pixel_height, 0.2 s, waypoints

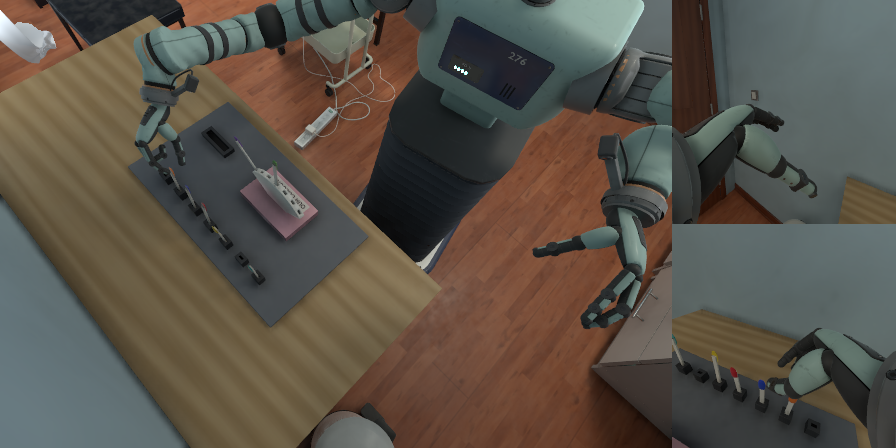R -270 665 395, 38 80 -46, -72 -5 -69, 11, tips 12 23 104, 13 55 105, 5 37 62. L 313 435 115, -76 54 -36, -19 35 92, 81, tips 13 10 103, 18 -89 104, 3 -89 105. Base. Camera 829, 7 92 39, 100 -8 0

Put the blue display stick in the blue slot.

R173170145502499503499t500500500i500500500m500500500 L564282394 B500500500
